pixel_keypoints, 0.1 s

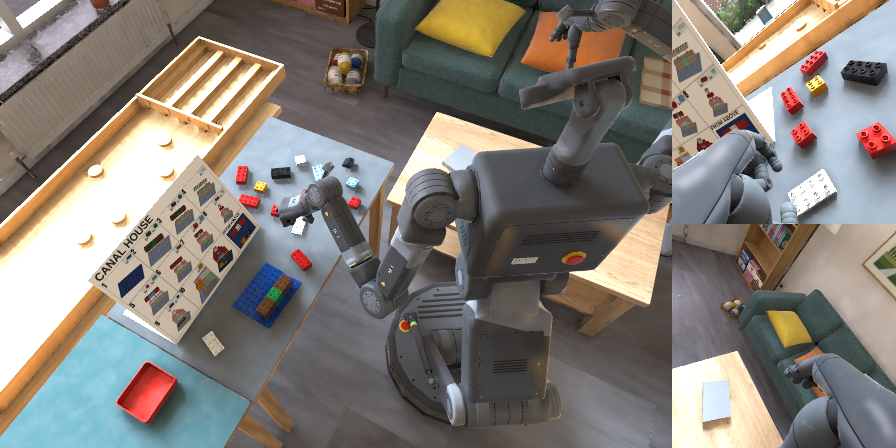R 578 -440 1172, 4 53 85, -5 -85 53, 96, tips 15 -12 123, 21 106 124, 4 106 125, -13 107 122, -28 104 102. L -118 -12 1377, 4 53 85, 97 18 -16, 23, tips 16 -21 106, 16 -74 111, 6 -44 73, -10 -40 65, -21 -39 59. Base. Camera 1207, -4 -53 -85

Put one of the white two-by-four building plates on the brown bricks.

R743177500 L457460516467495516456492515t501494498i501507495m500500498r500500499l500500499 B500500500
